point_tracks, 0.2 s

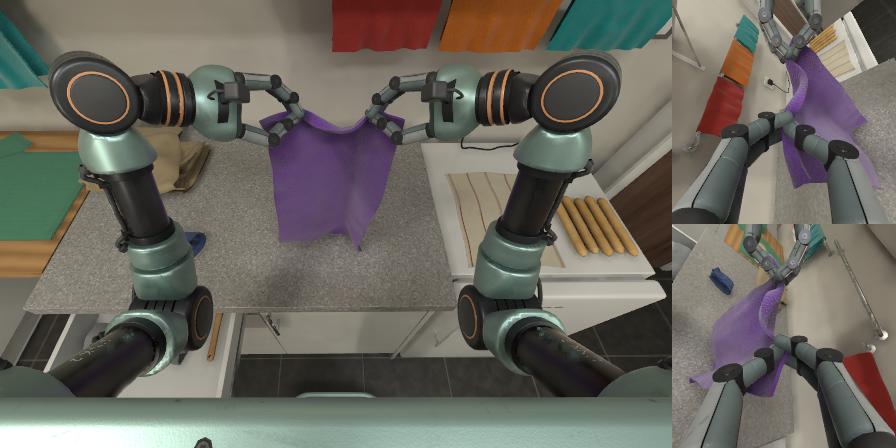R 65 -169 454, -76 -15 64, 0 -97 -23, 0, tips 0 -8 146, 12 -3 145, -12 4 147. L -66 -168 453, 76 -15 64, 0 97 23, 0, tips 0 8 144, 12 1 144, -12 -6 146. Base. Head 0 56. Camera 829, 0 -55 -83
0: (458.9, 102.1, 0.377)
1: (377.6, 117.8, 0.456)
2: (378.0, 103.8, 0.451)
3: (0.000, -0.008, 0.146)
4: (0.012, -0.003, 0.145)
5: (-0.012, 0.004, 0.147)
10: (209.9, 102.9, 0.376)
11: (291.6, 118.0, 0.455)
12: (291.1, 103.9, 0.450)
13: (0.000, 0.008, 0.144)
14: (0.012, 0.001, 0.144)
15: (-0.012, -0.006, 0.146)
base: (0.000, 0.000, 0.000)
head: (0.000, 0.980)

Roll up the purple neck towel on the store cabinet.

0: (459.0, 102.2, 0.377)
1: (377.6, 117.9, 0.456)
2: (378.0, 103.8, 0.451)
3: (0.000, 0.010, 0.137)
4: (0.012, -0.012, 0.140)
5: (-0.012, -0.011, 0.140)
10: (209.9, 102.8, 0.376)
11: (291.6, 118.0, 0.455)
12: (291.1, 103.9, 0.450)
13: (0.000, -0.003, 0.138)
14: (0.012, 0.006, 0.141)
15: (-0.012, 0.006, 0.141)
